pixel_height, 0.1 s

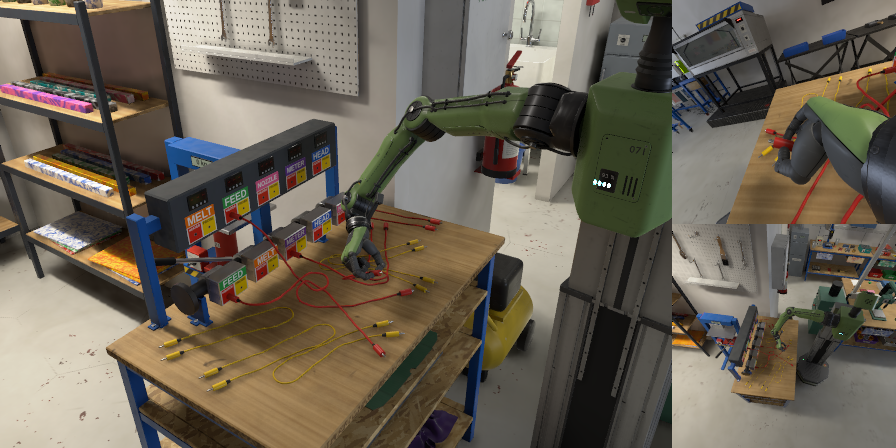R 72 754 1129, 54 63 -55, -71 0 -70, 2, tips 17 34 106, 18 57 108, 7 45 63, -10 43 55. Base. Camera 855, -2 47 88, 100 3 0

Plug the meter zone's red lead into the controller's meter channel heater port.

R375276100500500500498t502520488i505480486m500500500r500499501 B523499434
